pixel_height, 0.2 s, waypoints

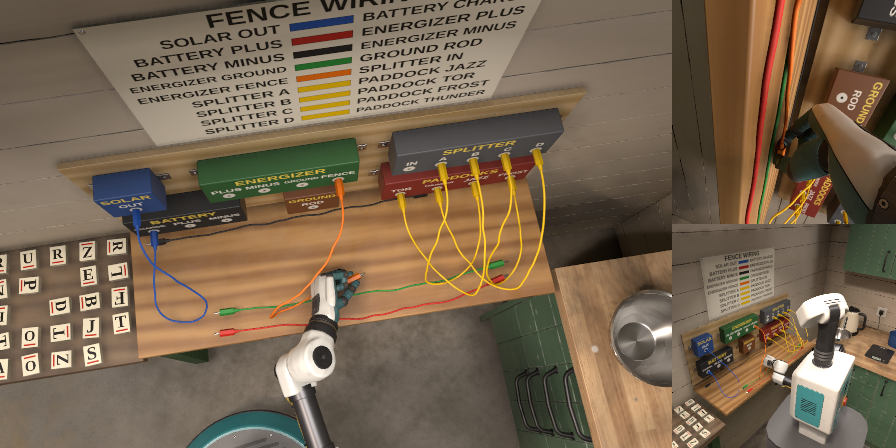R 31 1281 234, 72 51 46, -53 -2 85, 0, tips 15 38 124, 17 60 127, 7 44 64, -10 41 57, -22 41 52. Base. Camera 1293, 0 96 27, 100 0 0

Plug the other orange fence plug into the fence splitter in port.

R351281011498500500500t503518493i502477491m500501499r499501499l500501499 B500500500
